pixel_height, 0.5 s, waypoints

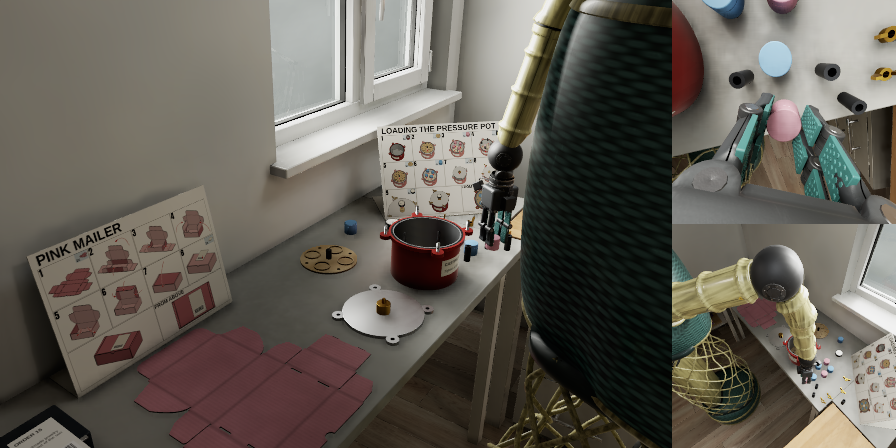R 431 732 1436, -1 100 0, 93 1 38, 33. Base. Camera 810, 0 44 90, 100 0 0

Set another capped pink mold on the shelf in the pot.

R477206167501507500497 B500500500
